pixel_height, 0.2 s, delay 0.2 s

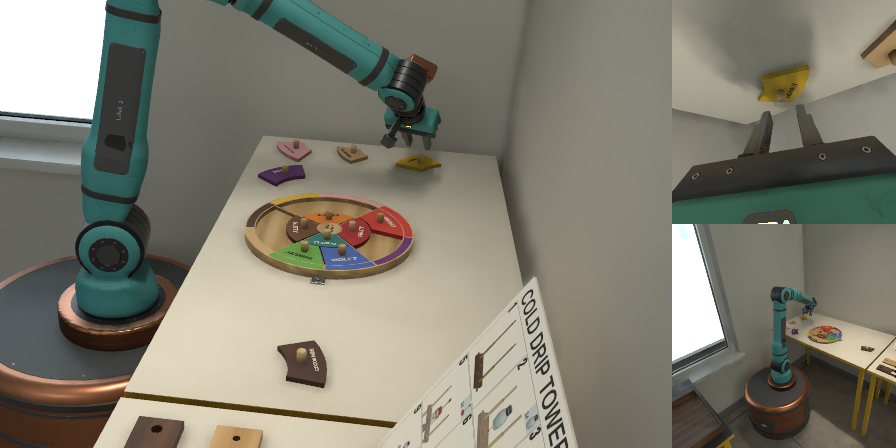R 220 622 1668, 27 75 60, -91 0 41, 34. Base. Camera 687, 2 45 89, 100 -6 0

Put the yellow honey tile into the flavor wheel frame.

R419149041500500499500 B500500500
